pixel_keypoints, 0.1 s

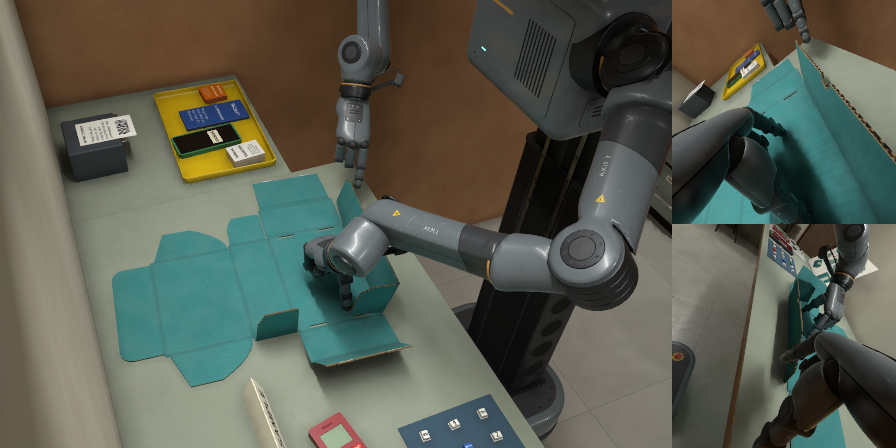R 36 -124 1435, -12 70 70, -4 70 -71, 68, tips 17 -12 122, 29 101 125, 6 43 75, -13 40 67. L -10 103 1270, -5 71 71, 46 65 -61, 73, tips 17 15 121, 29 -105 124, 6 -44 75, -13 -40 67. Base. Camera 979, 5 -71 -70

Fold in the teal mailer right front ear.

R510343498504392499502435496t500500500i500504498m500499501r500500501 L496522509504614509482565506t500499501i500499499m500500500r500500500 B500500500
